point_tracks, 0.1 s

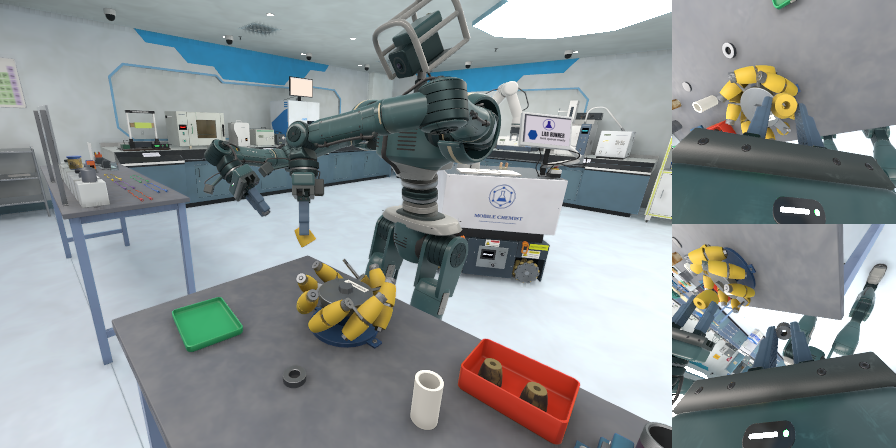R -204 -41 894, 63 77 -6, -41 40 82, 19. L -71 13 714, 1 100 -1, -7 1 100, 33. Base. Camera 424, 3 -95 -31
0: (236.5, 175.9, 0.901)
1: (264.2, 205.5, 0.878)
2: (261.1, 211.5, 0.910)
10: (302.8, 175.5, 0.714)
11: (303.8, 228.7, 0.740)
12: (303.1, 229.0, 0.687)
base: (0.000, 0.000, 0.000)

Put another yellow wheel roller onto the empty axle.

0: (236.5, 175.9, 0.901)
1: (263.7, 206.2, 0.882)
2: (261.4, 210.7, 0.906)
10: (314.9, 183.2, 0.743)
11: (321.2, 233.9, 0.764)
12: (319.9, 234.4, 0.720)
